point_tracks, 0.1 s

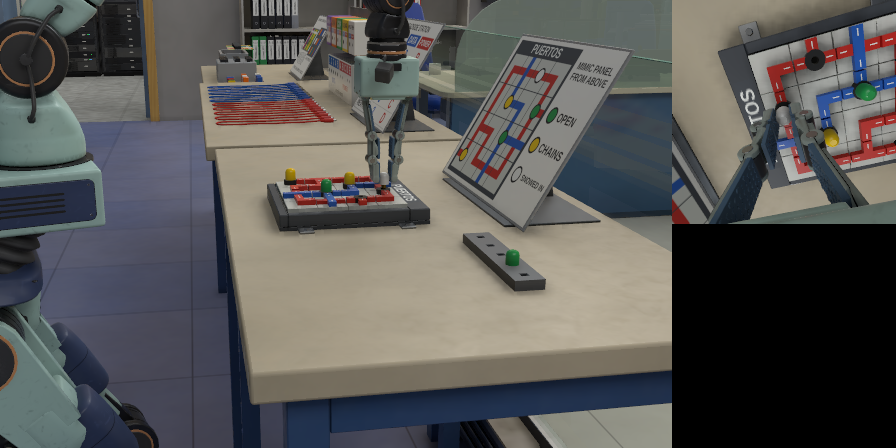R 79 -91 1397, -1 96 27, -99 4 -16, 16. Base. Camera 1217, 0 -96 -27
0: (384.6, 95.2, 1.364)
1: (393.6, 167.7, 1.400)
2: (372.2, 168.3, 1.394)
base: (0.000, 0.000, 0.000)

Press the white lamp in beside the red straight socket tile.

0: (384.6, 92.3, 1.363)
1: (391.4, 165.0, 1.398)
2: (374.5, 165.5, 1.393)
